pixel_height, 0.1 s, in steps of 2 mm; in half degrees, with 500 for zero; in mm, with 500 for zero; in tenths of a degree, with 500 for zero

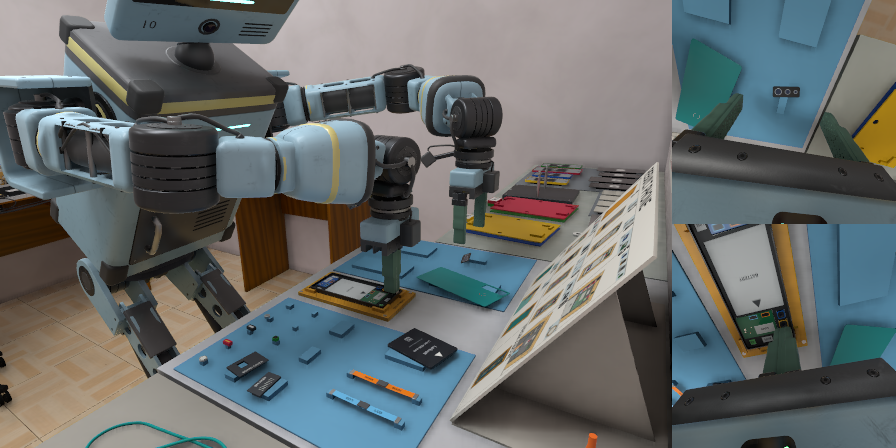R 77 319 655, 0 100 0, 58 0 82, 0. L 244 276 792, 0 100 0, 58 0 82, 100. Base. Camera 1098, -2 31 95, 100 5 0

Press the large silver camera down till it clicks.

R390288385500500500500 L469228411500500500500
